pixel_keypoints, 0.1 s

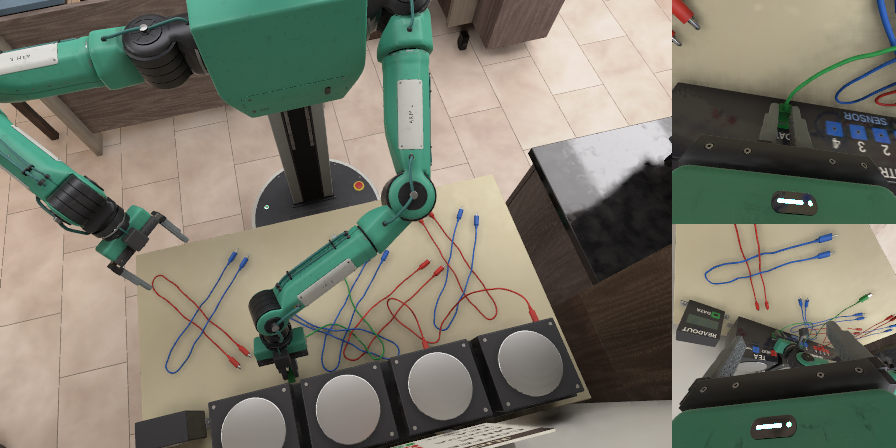R -361 77 901, 47 57 67, 51 -80 33, 110. L -107 346 999, 15 80 59, 97 -22 5, 15. Base. Camera 1098, -4 -40 -91

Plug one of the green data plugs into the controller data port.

R283505500 L442671499458720498449723499 B500500500
